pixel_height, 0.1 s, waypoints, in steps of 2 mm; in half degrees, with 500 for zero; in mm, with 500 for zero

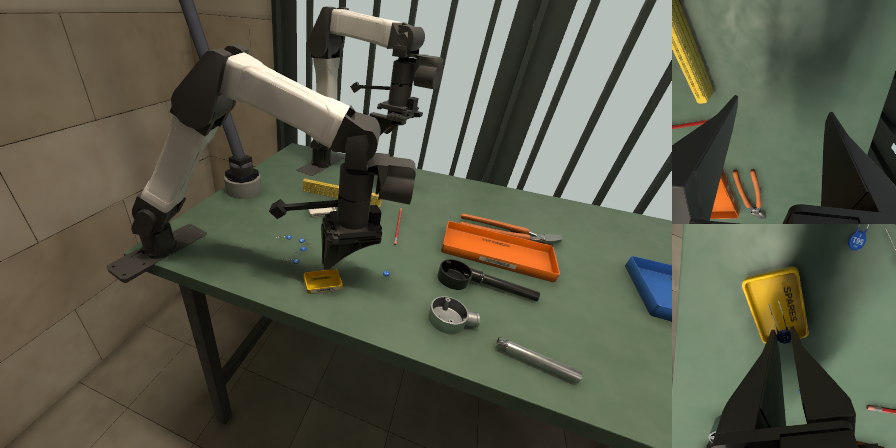R 5 419 497, 0 100 -1, -22 1 98, 13. L 146 312 954, 0 100 0, 60 0 80, 75. Camera 1272, 3 55 83, 100 -6 0

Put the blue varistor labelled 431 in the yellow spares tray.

R326264424500499500499 L379132480500499500500
